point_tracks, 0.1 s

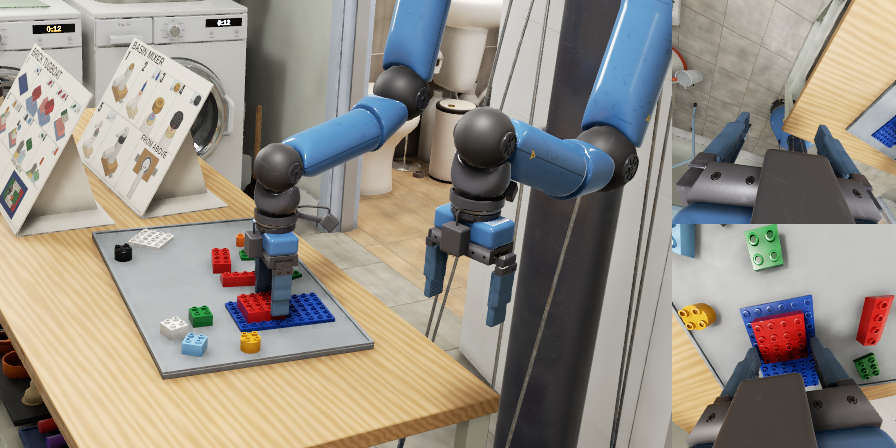R -104 118 1723, -7 92 37, -36 -37 85, 73. L 168 100 1383, -7 92 38, -70 -31 65, 94. Base. Camera 808, 7 -92 -38
0: (274.2, 227.7, 1.678)
1: (279.8, 308.3, 1.683)
2: (262.2, 283.8, 1.762)
10: (474.0, 214.2, 1.338)
11: (430.4, 284.1, 1.420)
12: (498.1, 315.5, 1.346)
base: (0.000, 0.000, 0.000)

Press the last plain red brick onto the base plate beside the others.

0: (272.8, 216.3, 1.677)
1: (278.4, 297.0, 1.683)
2: (260.8, 273.0, 1.762)
10: (474.2, 214.2, 1.338)
11: (430.6, 284.1, 1.420)
12: (498.2, 315.5, 1.346)
